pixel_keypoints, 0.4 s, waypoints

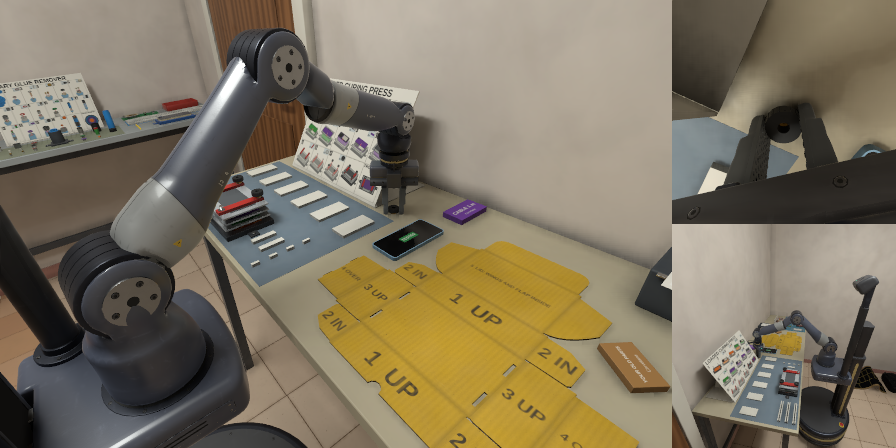R 144 -38 887, 7 86 51, 99 1 -16, 27. Base. Camera 445, -7 -86 -51

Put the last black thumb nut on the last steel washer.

R538388450531463444546458463 B500500500
